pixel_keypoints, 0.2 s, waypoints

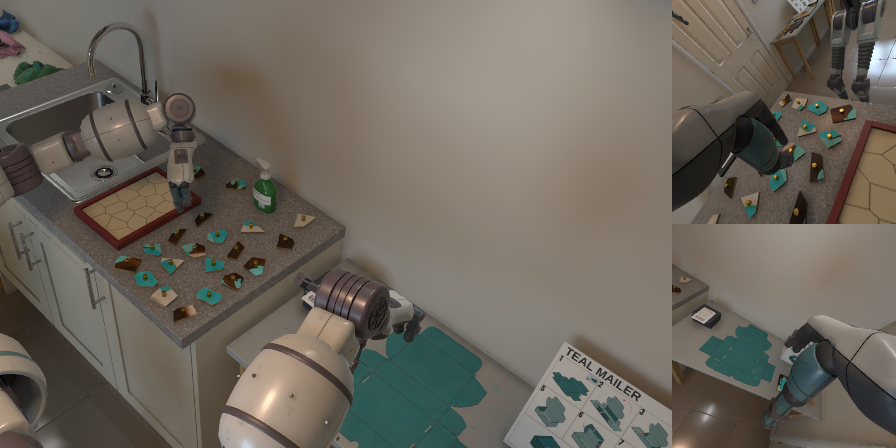R 68 215 1171, -10 74 66, 71 -41 57, 119, tips 21 -14 152, 30 130 154, 6 130 155. L -424 -59 1859, -9 74 66, -23 -66 71, 6, tips 22 -39 154, 24 -76 155, 8 -55 93. Base. Camera 2286, 10 -74 -66

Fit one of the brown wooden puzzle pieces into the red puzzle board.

R549616499510718499566655499t500500500 L336437526339481527337493523t500501500i500499501m500500500 B500500500
